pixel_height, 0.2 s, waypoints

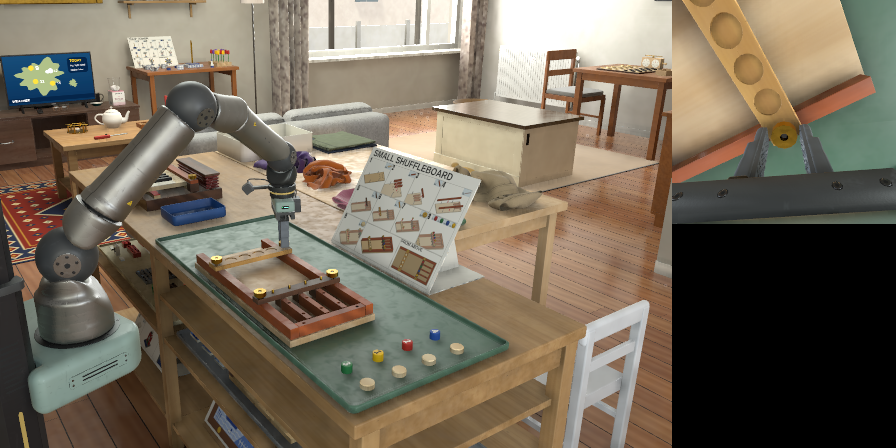R -134 614 1587, 1 100 0, -20 0 98, 33. Base. Camera 693, 0 34 94, 100 0 0

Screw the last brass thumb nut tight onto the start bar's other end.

R283239079500462500500 B500500500
